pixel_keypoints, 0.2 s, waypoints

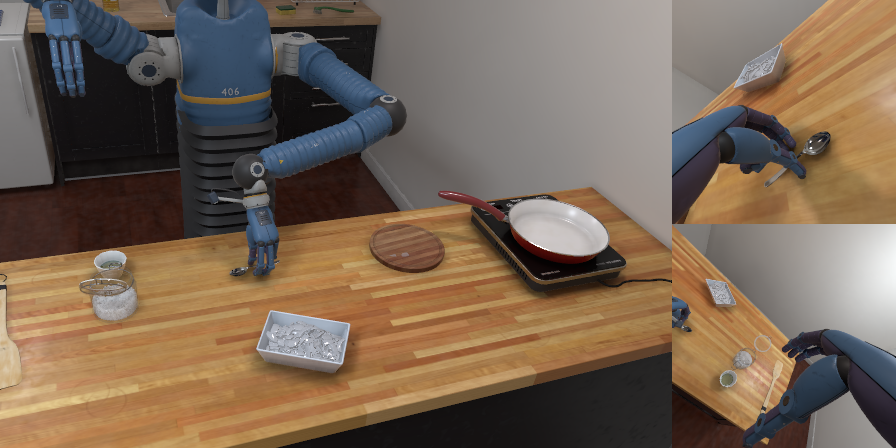R -550 -311 1309, -8 82 57, 33 56 -76, 116, tips 15 -27 139, 23 111 142, 6 111 142, -11 112 137. L -203 103 1545, -17 82 55, -54 -55 64, 27, tips 15 -20 144, 24 -63 142, 6 -62 142, -9 -31 71. Camera 1893, 8 -82 -57

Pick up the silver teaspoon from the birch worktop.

R232196500 L423502501t500500500i500501500m500500500r500500500
